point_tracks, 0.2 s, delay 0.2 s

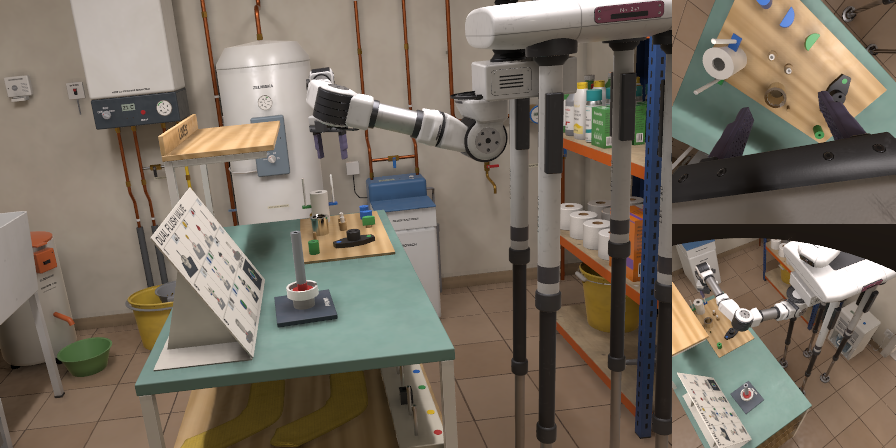R -11 -209 1907, 14 94 32, 80 8 -59, 78. Base. Camera 572, -10 -96 -28
0: (325.8, 114.0, 1.869)
1: (318.6, 153.3, 1.936)
2: (344.6, 153.9, 1.878)
base: (0.000, 0.000, 0.000)

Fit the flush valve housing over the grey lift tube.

0: (316.6, 122.4, 1.951)
1: (312.1, 159.2, 2.023)
2: (329.7, 162.1, 1.945)
